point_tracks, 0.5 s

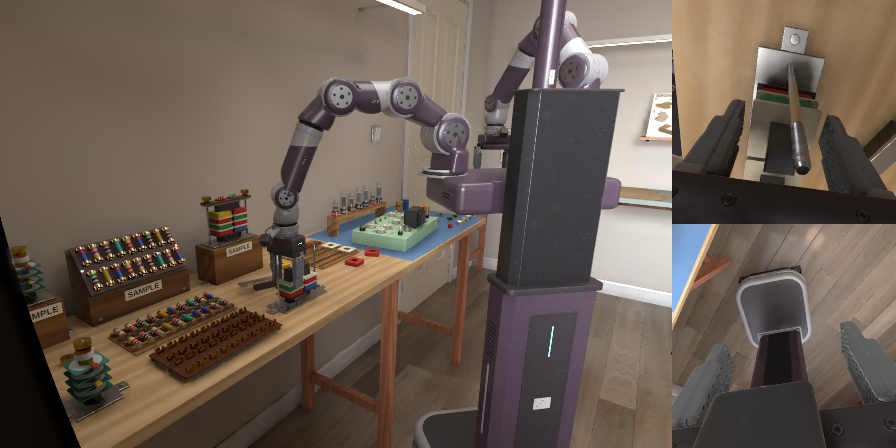R 536 -185 1452, 0 97 26, 99 -4 15, 94. L -128 145 1107, 0 97 26, -80 -15 58, 65. Base. Camera 498, 0 -97 -26
0: (493.2, 134.1, 1.421)
1: (474.5, 169.9, 1.444)
2: (505.3, 169.1, 1.460)
10: (284.9, 234.4, 1.076)
11: (275.0, 274.4, 1.132)
12: (298.5, 281.8, 1.082)
base: (0.000, 0.000, 0.000)

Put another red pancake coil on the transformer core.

0: (493.3, 134.1, 1.421)
1: (474.5, 169.9, 1.444)
2: (505.4, 169.1, 1.460)
10: (284.0, 216.4, 1.064)
11: (274.0, 257.8, 1.120)
12: (297.7, 264.5, 1.070)
